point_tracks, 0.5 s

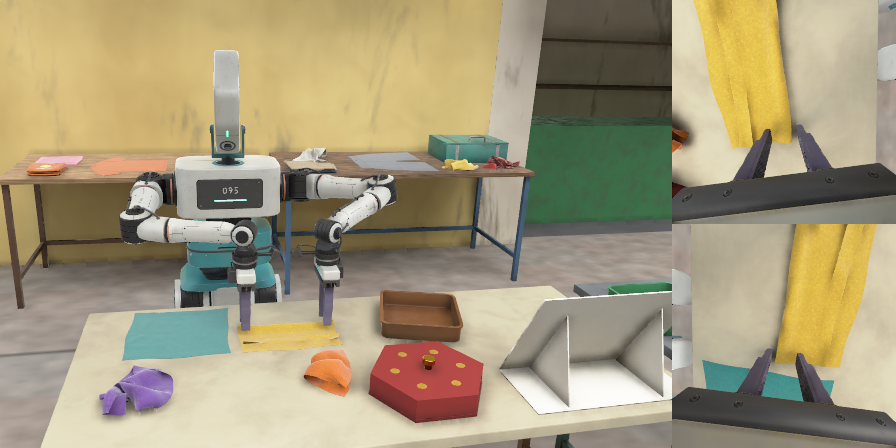R -253 271 1690, -4 96 29, 22 30 -93, 44. L -31 264 1736, -3 95 30, -22 -30 93, 46. Base. Camera 1606, 4 -95 -30
0: (243.8, 280.5, 1.655)
1: (243.1, 315.5, 1.720)
2: (244.9, 325.7, 1.660)
10: (325.5, 276.7, 1.699)
11: (321.9, 310.5, 1.766)
12: (326.6, 320.8, 1.705)
base: (0.000, 0.000, 0.000)

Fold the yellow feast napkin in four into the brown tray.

0: (244.1, 286.5, 1.660)
1: (243.4, 321.1, 1.725)
2: (245.2, 331.6, 1.665)
10: (325.4, 282.7, 1.704)
11: (321.8, 316.2, 1.771)
12: (326.5, 326.6, 1.710)
